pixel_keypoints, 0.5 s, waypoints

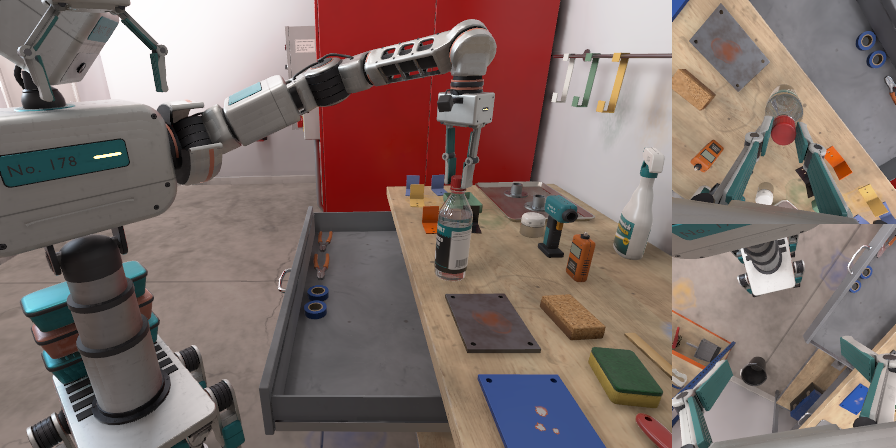R -340 -192 592, 3 92 39, 73 -29 62, 144. L 271 -103 869, 3 92 38, -58 -29 76, 33. Camera 650, -3 -92 -39

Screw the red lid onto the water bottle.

R254174501210316498331302503 L625351504617431492623434518
